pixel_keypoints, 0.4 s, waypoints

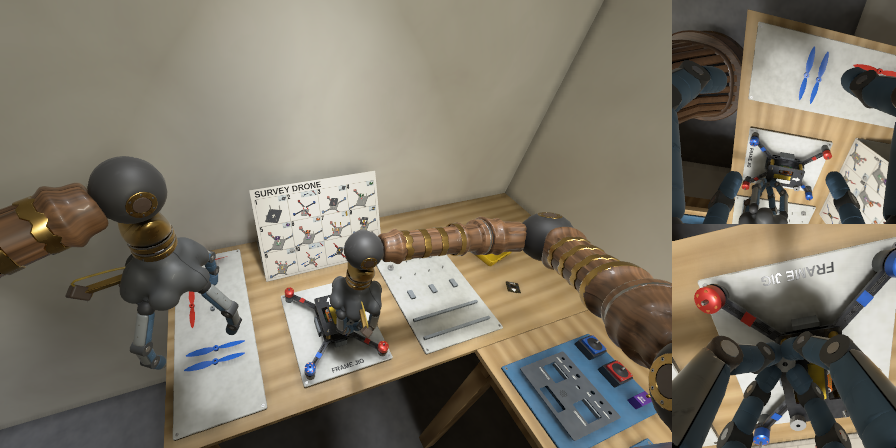R 42 262 855, -6 74 67, -80 -44 41, 14, tips 0 -15 178, 15 -6 178, -1 18 178, -17 -1 178. L -270 166 584, -6 74 67, -97 -20 13, 150, tips 0 85 179, 85 0 179, 0 -85 179, -85 0 179. Base. Camera 852, 6 -73 -68

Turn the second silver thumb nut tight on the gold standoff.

R518605501514649501513639502t500512493i482517488m501480488r520498488 L333572501310617501396651500t500500500i500500500m500500500r500500500 B500500500
